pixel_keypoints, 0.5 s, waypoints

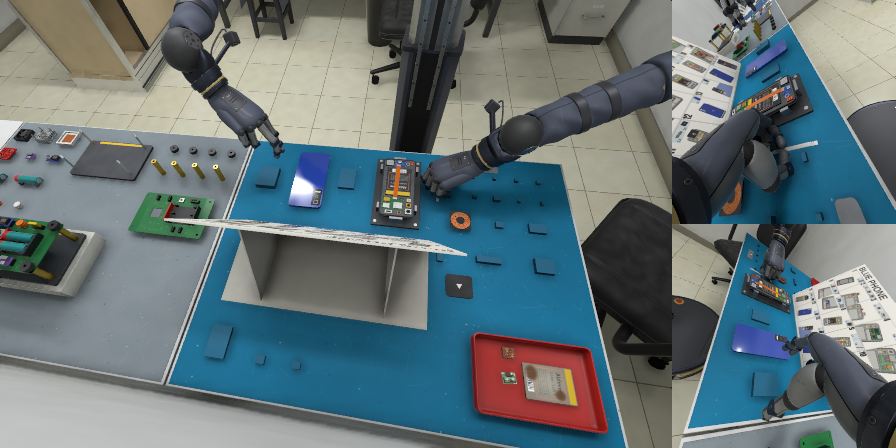R -174 -188 734, 6 49 87, 84 45 -31, 94, tips 15 -8 124, 24 101 126, 6 102 125, -10 40 66, -21 39 60. L 251 -92 789, 4 43 90, 100 -5 -2, 0, tips 17 -35 106, 19 -54 107, 6 -44 74, -10 -40 66, -22 -39 60. Base. Camera 649, -5 -49 -87

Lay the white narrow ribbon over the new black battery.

R407311500404362501444391498t500499500i500500500r500500500l500500500 L617389476607436479598436479t500497500i500501499m500500495r500500495l501500495 B500500500
